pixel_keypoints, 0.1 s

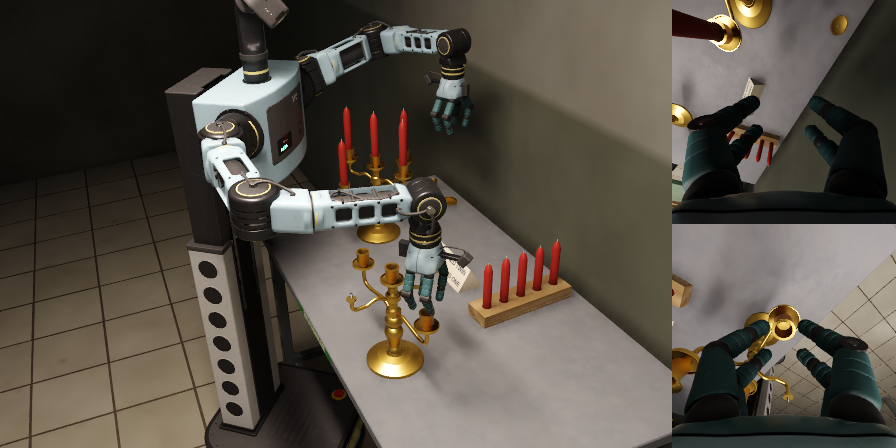R 177 147 1358, 8 86 50, -49 47 -73, 28, tips 19 -22 131, 19 22 131, -19 22 131, -19 -23 131. L 312 -266 1860, 6 87 49, 70 -39 60, 50, tips 19 33 131, 19 -33 131, -19 -33 131, -19 33 131. Base. Camera 1828, -7 -87 -50

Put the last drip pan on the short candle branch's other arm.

R584516486589585487580605487t500500500i500501500m500500500r500500500 L615308539622362540606376537t500501500i500500500m500500500r500500500
